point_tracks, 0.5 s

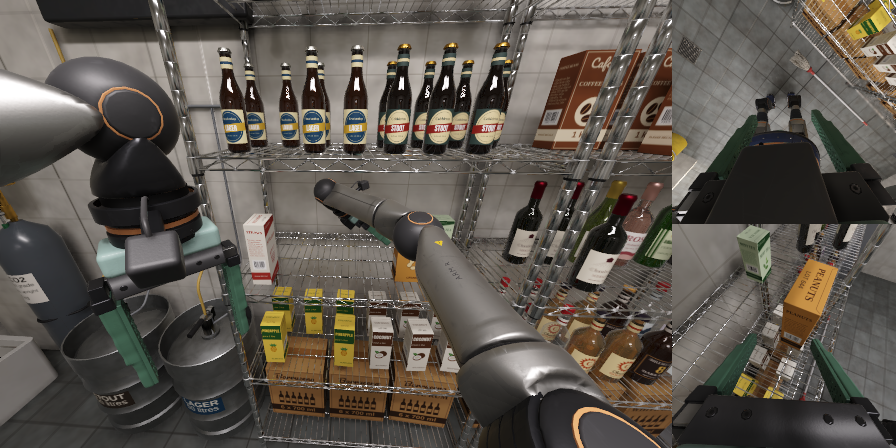R 135 34 713, 70 53 48, 30 39 -87, 80. L -151 133 252, 0 92 40, 75 -27 61, 80. Camera 472, 0 -92 -40
0: (352.5, 212.8, 0.656)
1: (371.0, 227.2, 0.757)
2: (385.8, 241.1, 0.670)
10: (166.4, 249.0, 0.203)
11: (243.7, 319.5, 0.282)
12: (141.7, 373.6, 0.221)

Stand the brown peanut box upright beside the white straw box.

0: (366.5, 221.0, 0.668)
1: (385.4, 235.0, 0.762)
2: (399.0, 250.2, 0.673)
10: (166.4, 249.0, 0.203)
11: (243.6, 319.5, 0.282)
12: (141.6, 373.6, 0.221)
